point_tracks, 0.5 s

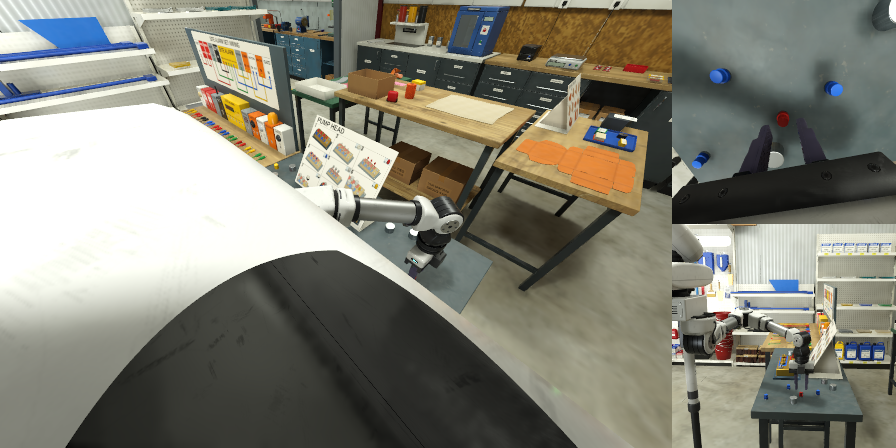R 233 136 648, 0 69 72, 74 -48 46, 34. Base. Head 48 46. Camera 610, 0 -70 -71
0: (427.8, 244.0, 0.562)
1: (410.1, 275.5, 0.636)
2: (420.8, 264.7, 0.661)
base: (0.000, 0.000, 0.000)
head: (0.842, 0.797)

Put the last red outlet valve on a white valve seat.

0: (424.3, 250.0, 0.580)
1: (407.5, 279.9, 0.654)
2: (418.0, 269.2, 0.679)
